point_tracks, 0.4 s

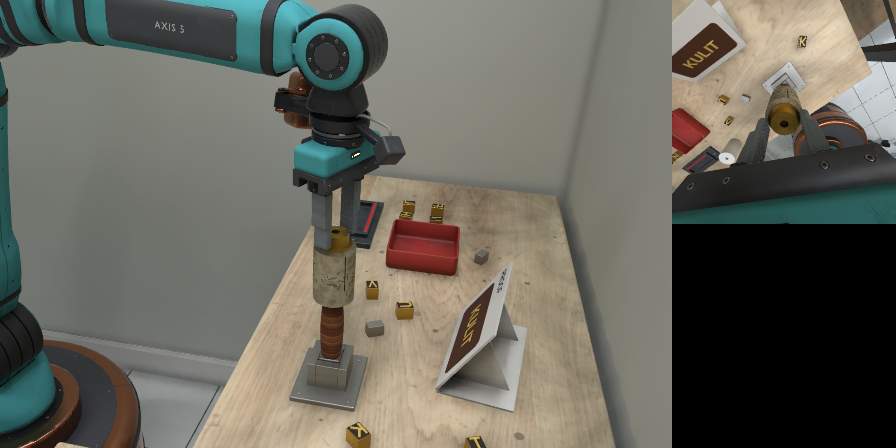R 0 8 796, -3 89 46, -60 35 -71, 42. Camera 614, 3 -89 -46
0: (338.0, 137.9, 0.741)
1: (349.5, 220.7, 0.819)
2: (319.2, 238.7, 0.774)

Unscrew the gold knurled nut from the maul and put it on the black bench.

0: (339.2, 138.6, 0.741)
1: (360.4, 230.5, 0.798)
2: (310.5, 229.5, 0.796)
